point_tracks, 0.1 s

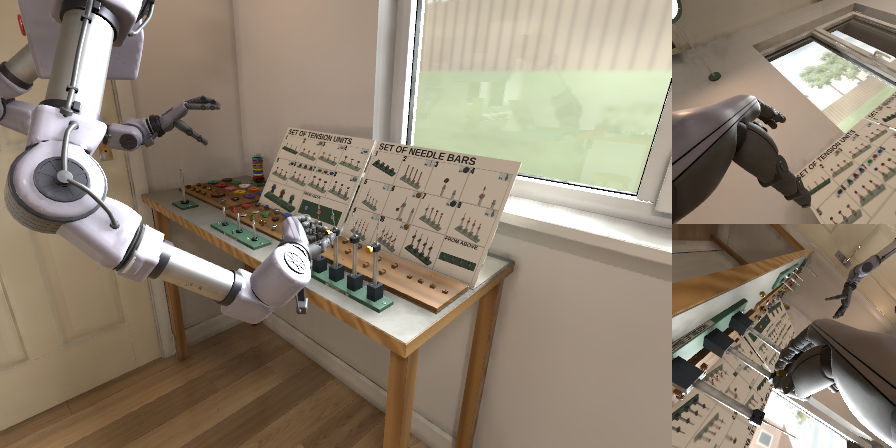R -21 25 807, 71 -24 67, -71 -23 67, 8, tips 15 35 124, 21 58 125, 5 59 125, -12 42 57, -27 39 52. L -384 -305 1173, 85 23 48, -41 86 31, 96, tips 15 12 123, 26 -105 124, 5 -106 125, -16 -106 122, -40 -102 103. Base. Camera 434, 1 -94 -35
0: (279.0, 251.2, 0.727)
1: (329.7, 236.5, 0.797)
2: (320.5, 233.1, 0.816)
3: (0.015, 0.035, 0.124)
4: (0.021, 0.058, 0.125)
5: (0.005, 0.059, 0.125)
6: (-0.012, 0.042, 0.057)
7: (-0.027, 0.039, 0.052)
10: (167.4, 108.5, 1.115)
11: (203.3, 140.6, 1.191)
12: (214.8, 104.9, 1.154)
13: (0.015, 0.012, 0.123)
14: (0.026, -0.105, 0.124)
15: (0.005, -0.106, 0.125)
16: (-0.016, -0.106, 0.122)
17: (-0.040, -0.102, 0.103)
base: (0.000, 0.000, 0.000)

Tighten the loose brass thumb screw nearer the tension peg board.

0: (278.7, 250.5, 0.728)
1: (327.5, 237.6, 0.804)
2: (321.6, 231.3, 0.813)
3: (0.017, 0.043, 0.122)
4: (0.021, 0.052, 0.123)
5: (0.005, 0.056, 0.124)
6: (-0.012, 0.042, 0.056)
7: (-0.027, 0.040, 0.051)
10: (167.4, 108.4, 1.116)
11: (203.3, 140.6, 1.191)
12: (214.9, 104.9, 1.155)
